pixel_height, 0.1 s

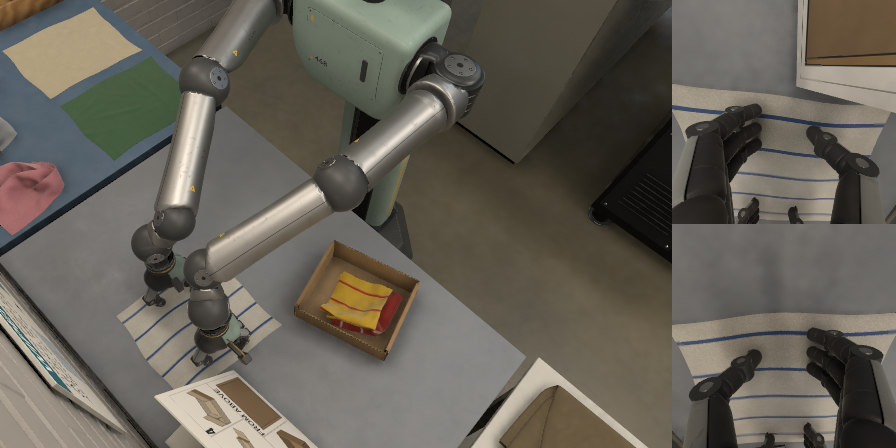R -273 1184 496, 1 100 0, 72 0 70, 52, tips 0 -35 145, 23 34 146, 0 34 147, -23 34 146. L -152 1182 366, 0 100 0, -72 0 -70, 51, tips 0 35 145, 23 -34 146, 0 -34 146, -23 -34 147. Base. Camera 1202, 7 86 50, 100 -8 0

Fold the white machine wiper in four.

R174291012500500500501t500500500i500500499m500500499r500501500 L220347016500500500501t500501500i500500500m500499500r500500500 B500500500
